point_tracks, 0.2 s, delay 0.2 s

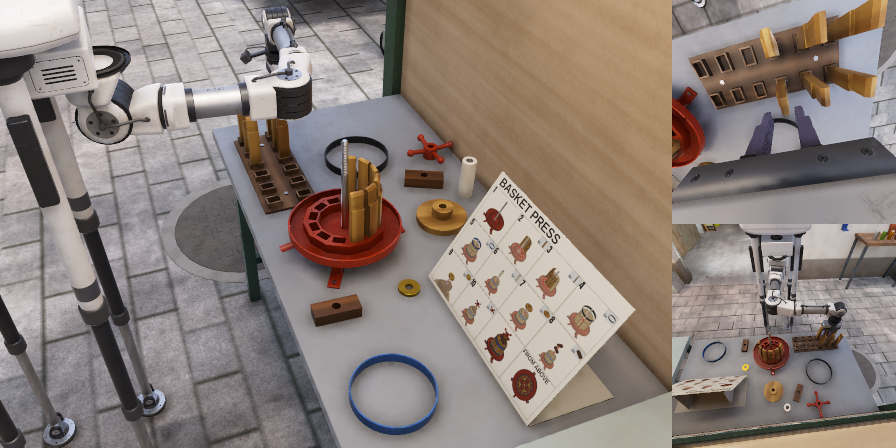R -147 -331 1742, 0 77 64, -34 -61 72, 30. Base. Camera 1798, -1 -77 -64
0: (278.1, 59.0, 1.664)
1: (283.3, 104.7, 1.723)
2: (278.2, 96.0, 1.760)
base: (0.000, 0.000, 0.000)

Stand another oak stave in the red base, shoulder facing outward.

0: (277.1, 70.8, 1.685)
1: (282.5, 115.5, 1.745)
2: (277.1, 106.8, 1.781)
